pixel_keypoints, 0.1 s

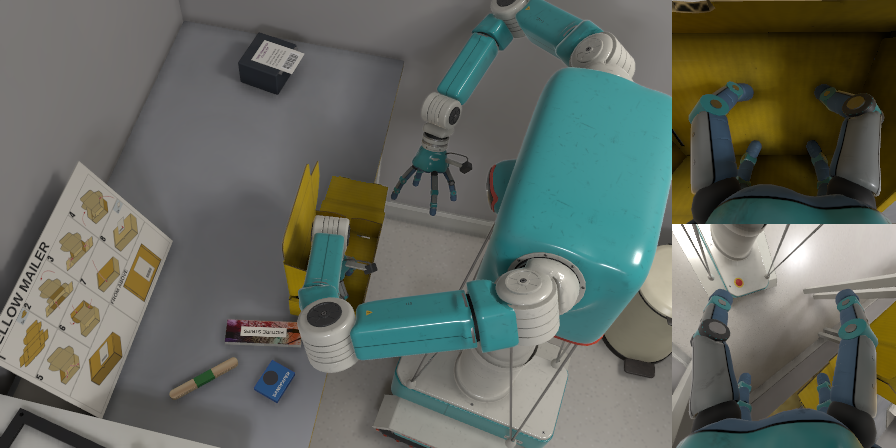R 208 -66 1757, -12 87 48, -98 -2 -21, 126, tips 0 -73 123, 73 0 123, 0 73 123, -73 0 123. L -15 128 1636, -2 51 86, 52 74 -43, 87, tips 0 50 123, 50 0 123, 0 -50 123, -50 0 123. Base. Camera 2283, 2 -51 -86

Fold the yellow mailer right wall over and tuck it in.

R598392515618468504559459507t500501500i499500500m500500500r500500500 L493551506506620504480561506t500500500i508500501m500500500r494500501 B500500500
